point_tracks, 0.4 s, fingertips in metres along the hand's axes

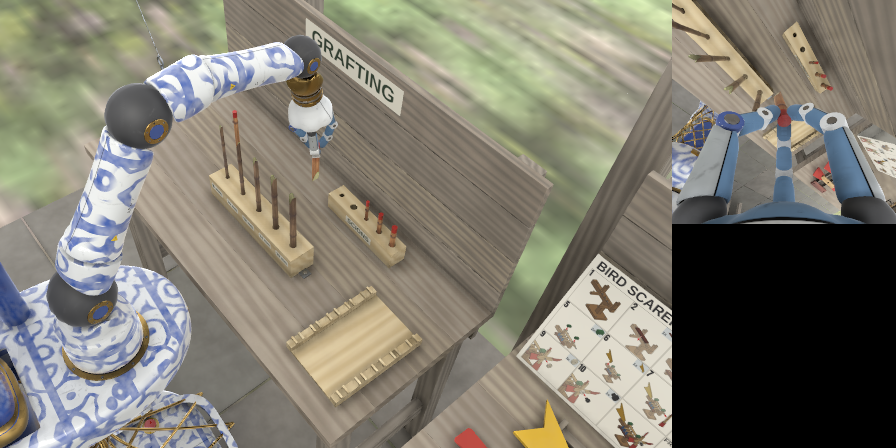R -42 -166 1348, 8 52 85, 88 36 -30, 10, tips 0 -13 146, 11 6 146, -11 6 146. Base. Camera 2067, 4 -63 -78
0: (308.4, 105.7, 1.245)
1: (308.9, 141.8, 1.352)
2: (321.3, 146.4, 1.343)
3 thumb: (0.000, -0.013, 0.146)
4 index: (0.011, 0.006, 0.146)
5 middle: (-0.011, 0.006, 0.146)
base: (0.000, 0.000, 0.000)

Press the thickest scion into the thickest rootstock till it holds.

0: (285.9, 113.7, 1.209)
1: (289.9, 151.0, 1.315)
2: (298.3, 154.3, 1.308)
3 thumb: (0.000, 0.004, 0.136)
4 index: (-0.011, -0.006, 0.131)
5 middle: (0.010, -0.007, 0.130)
